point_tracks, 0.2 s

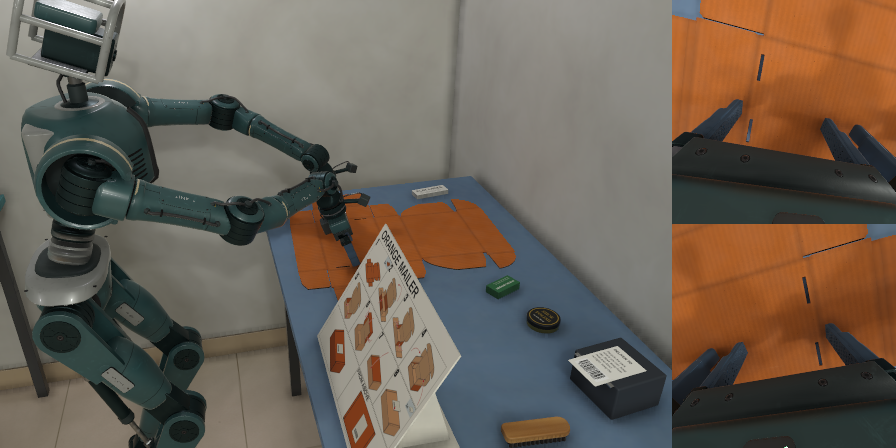R 40 67 1664, 36 79 49, 14 48 -87, 110. L 17 -11 1809, 35 80 48, 14 46 -87, 110. Base. Camera 1649, -2 -88 -47
0: (334.0, 211.8, 1.605)
1: (346.5, 236.1, 1.721)
2: (354.4, 261.3, 1.608)
10: (326.0, 184.4, 1.751)
11: (344.6, 230.0, 1.752)
12: (337.8, 209.1, 1.866)
base: (0.000, 0.000, 0.000)

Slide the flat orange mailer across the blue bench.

0: (333.9, 216.8, 1.613)
1: (346.4, 240.6, 1.728)
2: (354.3, 266.1, 1.615)
10: (326.0, 189.5, 1.759)
11: (344.5, 234.8, 1.760)
12: (337.7, 213.7, 1.873)
